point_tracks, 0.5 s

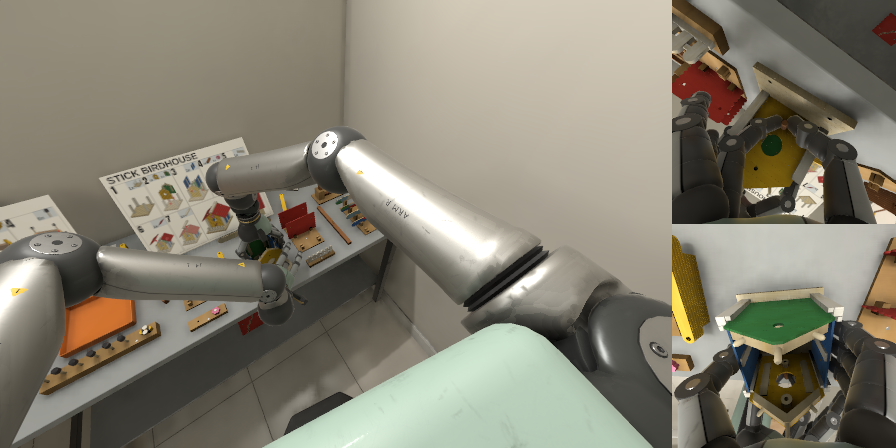R -233 84 755, 1 67 74, 73 -51 46, 88, tips 0 -54 144, 23 50 147, 0 51 146, -23 50 146. L -183 145 737, -23 -15 96, -63 77 -4, 3, tips 0 12 145, 23 -83 143, 0 -9 146, -23 -83 143. Base. Camera 682, 0 -67 -74
0: (251.7, 224.0, 0.666)
1: (246.3, 259.3, 0.730)
2: (276.0, 240.1, 0.780)
3: (0.000, -0.054, 0.144)
4: (0.023, 0.050, 0.147)
5: (0.000, 0.051, 0.146)
6: (-0.023, 0.050, 0.146)
10: (275.7, 285.0, 0.622)
11: (273.6, 272.6, 0.737)
12: (278.4, 266.7, 0.738)
13: (0.000, 0.012, 0.145)
14: (0.023, -0.083, 0.143)
15: (0.000, -0.009, 0.146)
16: (-0.023, -0.083, 0.143)
base: (0.000, 0.000, 0.000)

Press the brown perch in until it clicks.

0: (251.7, 223.7, 0.667)
1: (248.3, 257.5, 0.734)
2: (273.9, 241.1, 0.777)
3: (0.000, -0.018, 0.139)
4: (0.023, 0.038, 0.147)
5: (0.000, 0.010, 0.139)
6: (-0.023, 0.037, 0.146)
10: (274.6, 284.0, 0.624)
11: (272.5, 272.1, 0.739)
12: (277.8, 265.7, 0.740)
13: (0.000, 0.013, 0.145)
15: (0.000, -0.010, 0.146)
